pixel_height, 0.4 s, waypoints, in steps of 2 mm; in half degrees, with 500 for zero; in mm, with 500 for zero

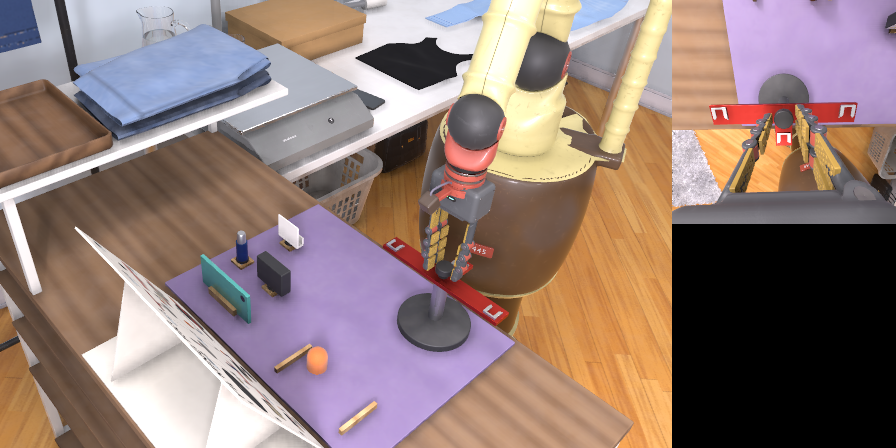R 229 760 857, 0 100 0, -70 0 71, 38. Camera 1741, 3 62 78, 100 -5 0

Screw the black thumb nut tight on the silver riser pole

R445262490500500500483
